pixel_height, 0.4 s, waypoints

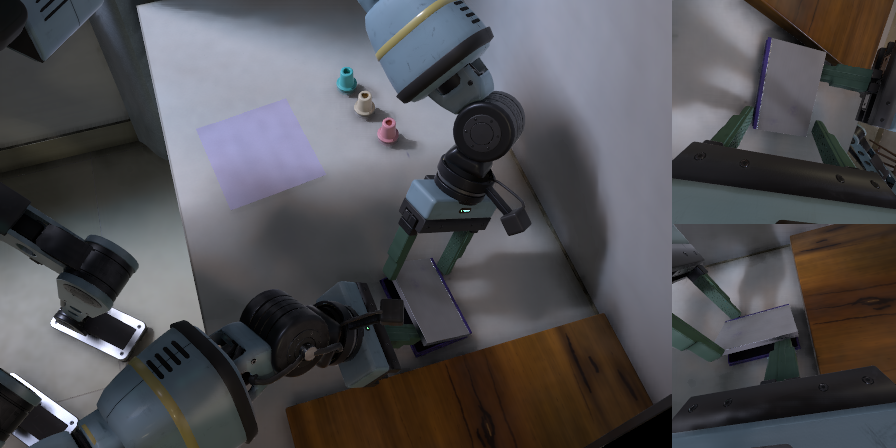R 87 776 284, 69 68 23, 33 -1 -95, 0. L 105 770 375, -32 84 -44, -82 -48 -31, 83. Camera 809, 0 87 49, 100 1 0

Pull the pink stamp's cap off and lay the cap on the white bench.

R421325050503505490500 L421261047504498490512
